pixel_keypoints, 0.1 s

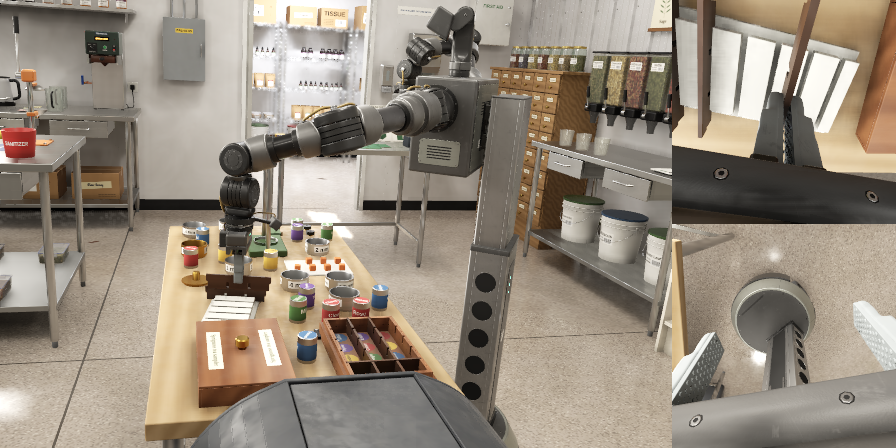R 260 -370 2329, -6 96 26, 79 -12 61, 110. L -232 127 1467, -6 96 26, 1 26 -97, 4. Base. Camera 625, 6 -96 -26

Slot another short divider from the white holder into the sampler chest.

R570305500 L420505478419579481419576477 B500500500
